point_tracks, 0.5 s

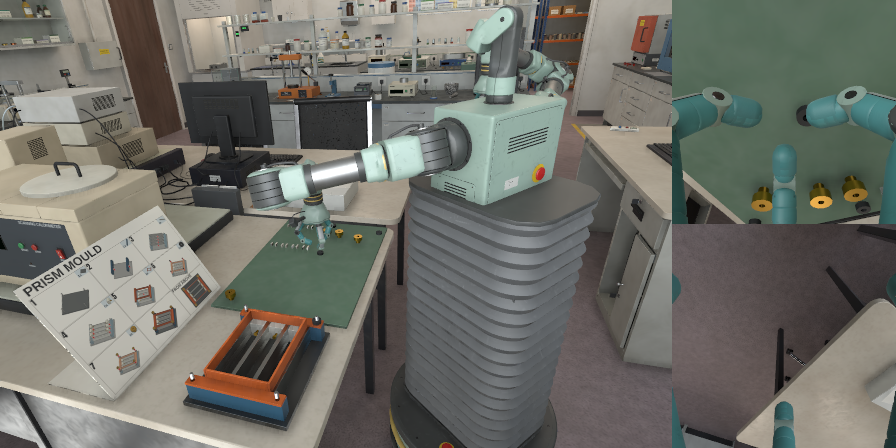R 509 -351 1359, 6 89 44, -97 -4 22, 142, tips 0 -82 147, 71 41 147, -71 41 147. L -59 67 1282, 6 90 44, -98 -4 21, 34, tips 0 25 132, 22 -12 133, -22 -12 132. Base. Camera 692, -6 -89 -44
0: (488.2, 82.8, 1.306)
1: (509.9, 119.5, 1.341)
2: (459.5, 120.1, 1.377)
3: (0.000, -0.082, 0.147)
4: (0.071, 0.041, 0.147)
5: (-0.071, 0.041, 0.147)
10: (313.3, 209.8, 1.229)
11: (308.5, 243.4, 1.288)
12: (324.7, 244.2, 1.276)
13: (0.000, 0.025, 0.132)
14: (0.022, -0.012, 0.133)
15: (-0.022, -0.012, 0.132)
base: (0.000, 0.000, 0.000)

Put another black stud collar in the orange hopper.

0: (488.4, 82.7, 1.306)
1: (510.0, 119.5, 1.341)
2: (459.6, 120.0, 1.377)
10: (315.0, 206.8, 1.267)
11: (310.3, 239.7, 1.326)
12: (326.0, 240.3, 1.315)
